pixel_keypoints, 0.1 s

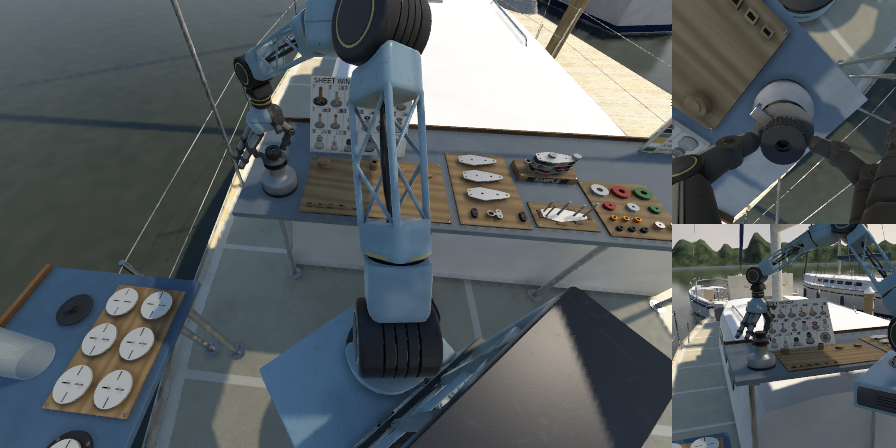R -225 -259 970, 0 60 80, -84 43 -33, 60, tips 0 -42 166, 30 125 157, 0 41 169, -30 122 160. Base. Camera 770, 0 -61 -79

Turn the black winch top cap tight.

R429345500443381507429399492t500500500i500500500m500500500r500503497 B500500500
